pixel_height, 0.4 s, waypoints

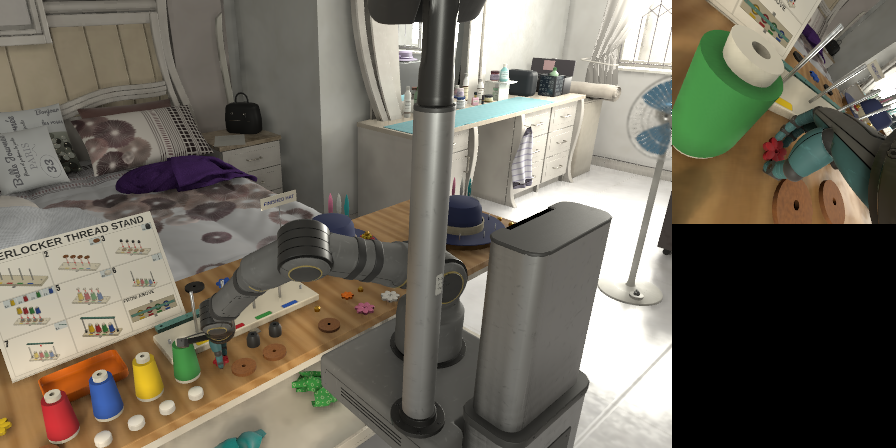R -291 772 977, 0 100 0, -18 0 98, 31, tips 13 16 104, 20 59 105, 5 59 105. Base. Camera 784, -1 40 92, 100 2 0

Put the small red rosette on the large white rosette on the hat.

R217334077500500500486t501515497i499492498m500494498
